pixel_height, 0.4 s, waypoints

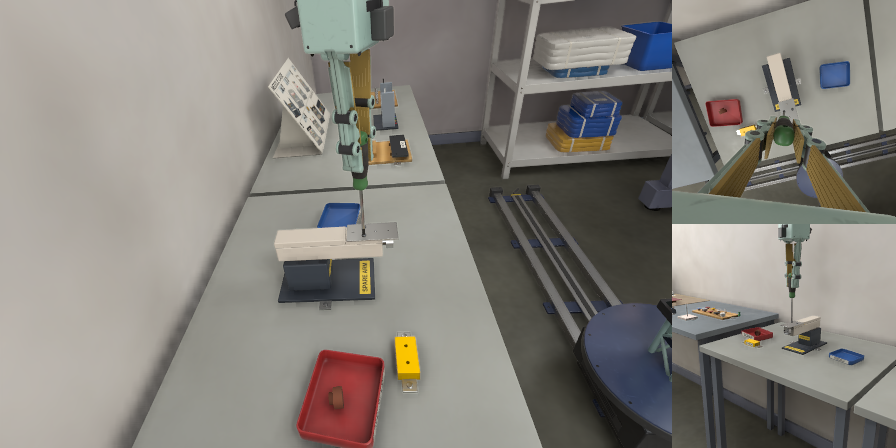R 6 264 564, 0 100 0, 44 0 90, 30. Camera 570, -7 58 81, 99 11 0

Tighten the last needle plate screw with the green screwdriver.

R356151306500425500492
